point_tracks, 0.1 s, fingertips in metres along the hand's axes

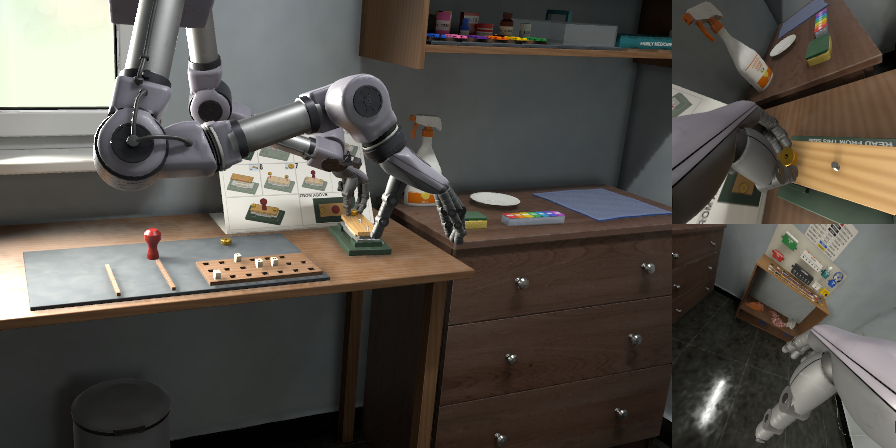R 120 12 1162, -6 96 29, 99 1 16, 96, tips 15 -12 123, 26 105 124, 5 106 125, -16 106 122, -40 102 103. L 47 -38 2000, -6 96 28, -60 19 -78, 26, tips 14 -26 124, 22 -67 125, 5 -67 125, -11 -41 61, -27 -39 55. Base. Camera 1413, 6 -96 -29
0: (421.2, 153.1, 1.127)
1: (376.8, 230.4, 1.153)
2: (451.0, 231.1, 1.171)
3 thumb: (0.015, -0.012, 0.123)
4 index: (0.026, 0.105, 0.124)
5 middle: (0.005, 0.106, 0.125)
6 ring: (-0.016, 0.106, 0.122)
7 little: (-0.040, 0.102, 0.103)
10: (356.0, 163.5, 1.967)
11: (347.7, 210.0, 1.982)
12: (357.9, 207.0, 2.018)
13 thumb: (0.014, -0.026, 0.124)
14 index: (0.022, -0.067, 0.125)
15 middle: (0.005, -0.067, 0.125)
16 ring: (-0.011, -0.041, 0.061)
17 little: (-0.027, -0.039, 0.055)
base: (0.000, 0.000, 0.000)

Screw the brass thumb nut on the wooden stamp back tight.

0: (421.4, 153.1, 1.127)
1: (377.0, 230.3, 1.153)
2: (451.1, 231.0, 1.171)
10: (356.5, 163.5, 1.966)
11: (351.9, 210.6, 1.979)
12: (354.9, 206.2, 2.022)
13 thumb: (0.015, -0.026, 0.124)
16 ring: (-0.011, -0.040, 0.063)
17 little: (-0.027, -0.038, 0.058)
